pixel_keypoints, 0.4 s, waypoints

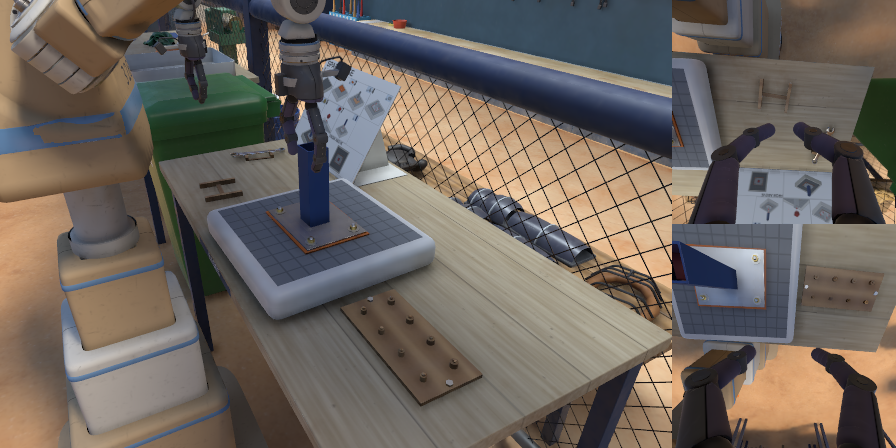R -52 -113 803, 1 87 50, 51 43 -75, 65, tips 0 -41 146, 0 40 147. L -348 -324 1252, 1 87 50, -56 -41 72, 20, tips 0 19 146, 0 -18 146. Base. Camera 599, -1 -87 -50

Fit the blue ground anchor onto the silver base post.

done
